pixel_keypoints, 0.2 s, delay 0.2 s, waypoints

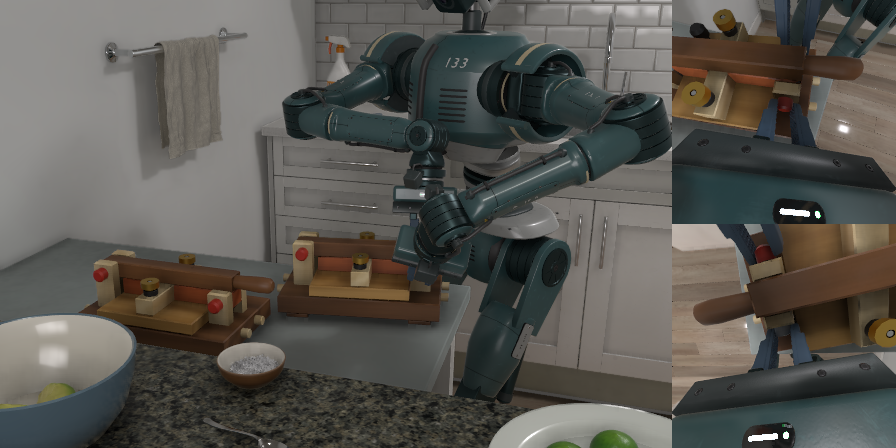R 155 54 1327, -3 100 6, -99 -4 15, 19. L 140 85 1232, -7 43 90, 96 26 -6, 19. Base. Camera 543, -1 -95 -31

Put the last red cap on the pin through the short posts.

R588443501600544499570543501 L596531500599581499568568500 B500500500
